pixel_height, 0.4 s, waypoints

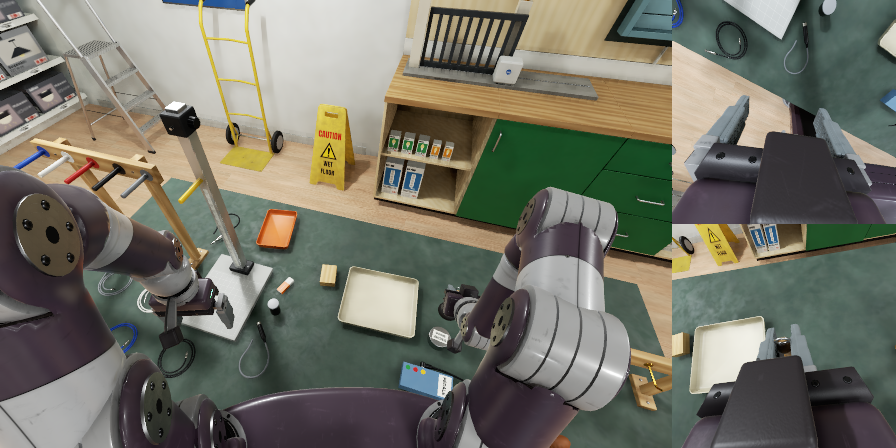R 315 720 393, 16 66 73, 97 1 -22, 21. L -265 587 257, 0 100 -1, 100 0 4, 94. Base. Camera 903, 0 75 66, 100 0 0

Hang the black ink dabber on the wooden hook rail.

R493320184503499499479 L202320315500500500500 B500501500
